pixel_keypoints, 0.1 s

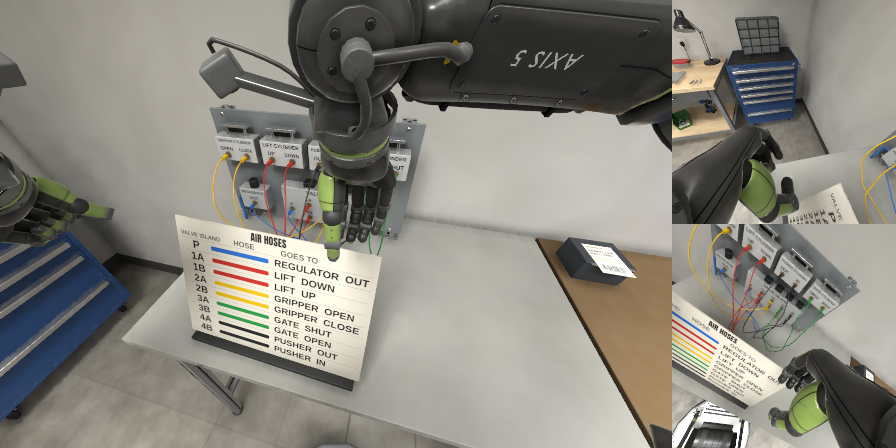R 4 21 309, -9 90 42, 27 -39 88, 36, tips 15 21 125, 21 72 125, 4 72 125, -13 73 122, -28 75 109. L -373 -10 368, 17 30 94, 98 -2 -18, 15, tips 17 -26 107, 17 -68 108, 6 -43 74, -10 -40 66, -22 -39 60. Base. Camera 1443, 0 -76 -65

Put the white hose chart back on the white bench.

R542379411523549436530517432t500500500i500500500m500500500r500499500l500501500 L140435500270489499250490501t500500500i500500500m500500500r500500500l500500500 B500500500
